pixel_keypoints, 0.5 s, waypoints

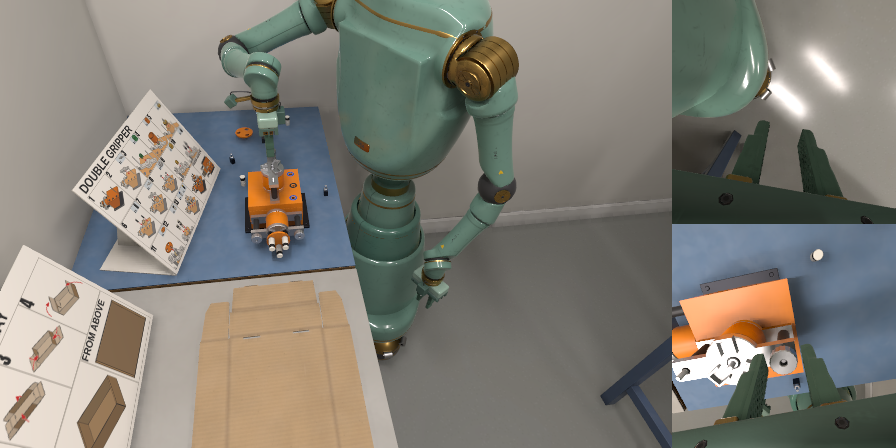R -176 -203 1112, -3 70 71, -19 -71 68, 34. L 292 253 1384, -3 70 71, 63 57 -53, 30. Base. Camera 1638, 3 -70 -71

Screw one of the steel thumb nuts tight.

R430325501443389513425383488 L594580500 B500500500
